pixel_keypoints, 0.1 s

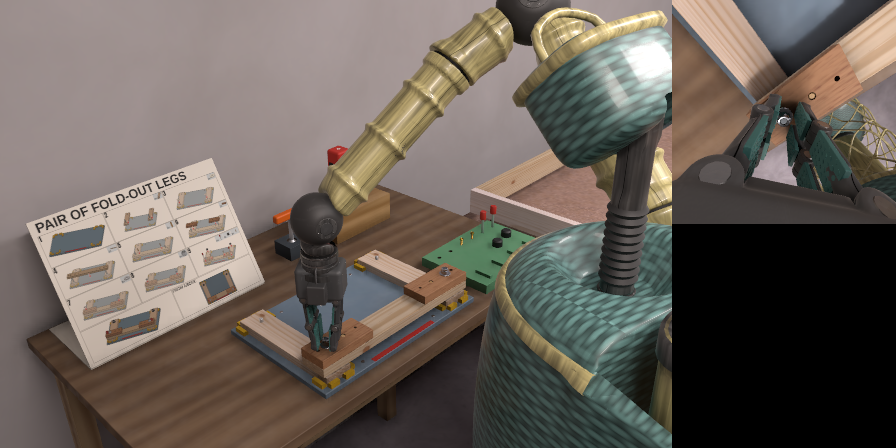R -18 196 1293, 6 89 46, 98 3 -19, 20. Camera 862, -5 -89 -46

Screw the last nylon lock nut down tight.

R484578499478667493500660506
